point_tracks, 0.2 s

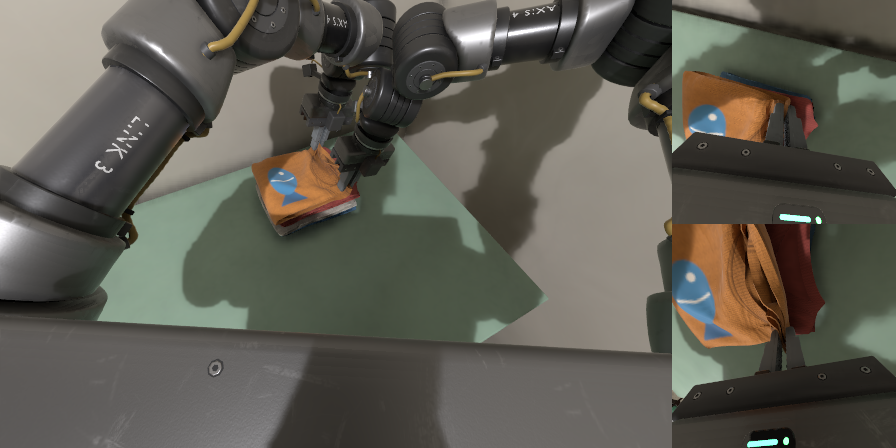R 21 -88 561, -31 51 80, 85 -23 48, 8. L -46 -198 628, -31 51 80, 85 -23 48, 4. Base. Camera 529, 0 -51 -86
0: (367.2, 142.0, 0.465)
1: (339.4, 184.4, 0.555)
2: (349.8, 182.5, 0.568)
10: (330.7, 99.4, 0.532)
11: (320.5, 142.7, 0.634)
12: (312.0, 143.5, 0.622)
base: (0.000, 0.000, 0.000)

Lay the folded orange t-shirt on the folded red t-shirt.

0: (367.2, 142.5, 0.466)
1: (336.6, 185.2, 0.552)
2: (352.5, 182.3, 0.572)
10: (330.7, 99.5, 0.533)
11: (323.0, 142.5, 0.638)
12: (309.5, 143.7, 0.620)
